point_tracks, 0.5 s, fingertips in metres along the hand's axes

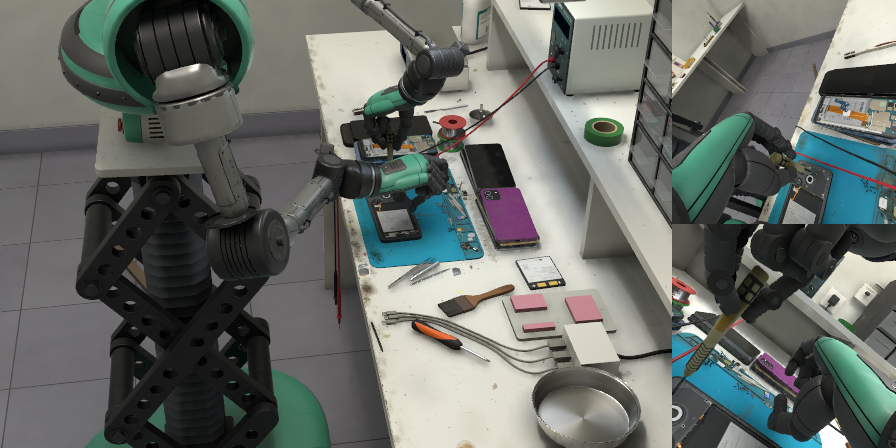R 173 -50 1919, 59 53 61, 74 -66 -15, 15, tips 17 26 106, 17 68 108, 7 44 74, -10 40 66, -21 39 59. L 99 -148 1944, 4 80 60, 82 32 -47, 6, tips 15 -36 125, 24 -57 126, 6 -57 125, -10 -42 59, -22 -40 54. Base. Camera 1888, -1 -81 -58
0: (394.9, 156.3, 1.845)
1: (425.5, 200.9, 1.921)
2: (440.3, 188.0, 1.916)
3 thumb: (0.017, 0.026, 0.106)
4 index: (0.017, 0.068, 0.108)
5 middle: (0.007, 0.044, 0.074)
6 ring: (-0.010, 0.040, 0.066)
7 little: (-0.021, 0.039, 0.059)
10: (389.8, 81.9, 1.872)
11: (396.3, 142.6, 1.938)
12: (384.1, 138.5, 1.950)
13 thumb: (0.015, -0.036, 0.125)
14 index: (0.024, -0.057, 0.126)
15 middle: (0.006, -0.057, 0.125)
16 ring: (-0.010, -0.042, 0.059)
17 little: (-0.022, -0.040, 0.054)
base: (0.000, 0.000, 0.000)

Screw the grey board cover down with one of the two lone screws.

0: (394.8, 156.2, 1.845)
1: (425.4, 200.9, 1.921)
2: (440.3, 187.9, 1.916)
3 thumb: (0.017, 0.025, 0.107)
10: (389.5, 78.5, 1.872)
11: (395.1, 137.0, 1.944)
12: (383.9, 137.4, 1.945)
13 thumb: (0.015, -0.039, 0.124)
14 index: (0.023, -0.055, 0.125)
15 middle: (0.006, -0.056, 0.124)
16 ring: (-0.010, -0.041, 0.060)
17 little: (-0.021, -0.040, 0.055)
